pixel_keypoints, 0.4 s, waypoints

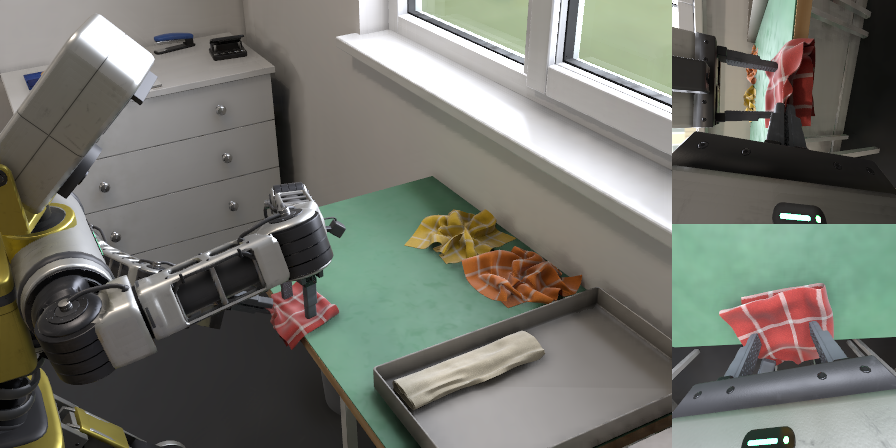R -69 142 1456, 5 87 50, 58 38 -72, 68. L -130 151 1464, 96 20 18, -26 84 47, 3. Base. Camera 875, -5 -86 -50

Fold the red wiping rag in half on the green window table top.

R456535500449601501474634501 L363607504426630503429612501 B500500500
